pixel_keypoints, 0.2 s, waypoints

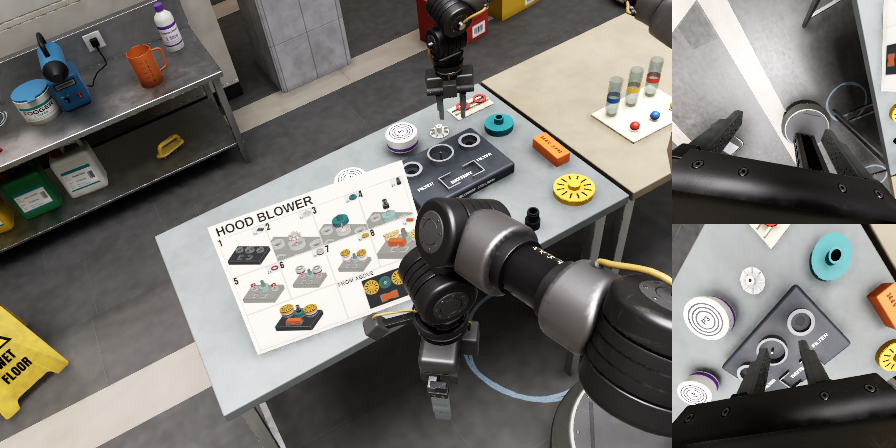R 290 -277 1518, 20 67 71, 97 -5 -23, 41. L 157 208 856, 19 67 71, 22 -74 64, 110. Base. Camera 1100, -19 -67 -71

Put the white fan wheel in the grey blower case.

R604269538596328538620328534 L604648500 B500500500
